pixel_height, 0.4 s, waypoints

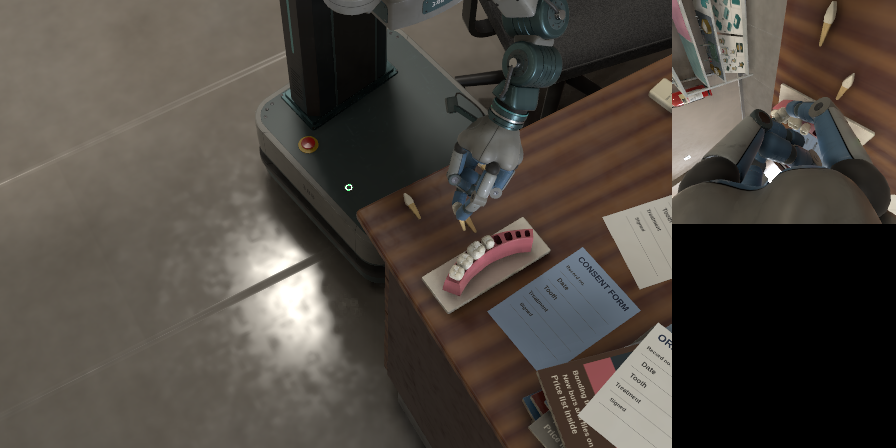R 152 1612 910, -39 77 -50, 92 38 -12, 0, tips 0 22 128, 17 0 160, 0 -18 96, -17 0 160. Base. Camera 1737, -3 88 48, 100 3 0

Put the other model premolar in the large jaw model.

R478206127526488523500t500507493i485500493m500495501r515500493
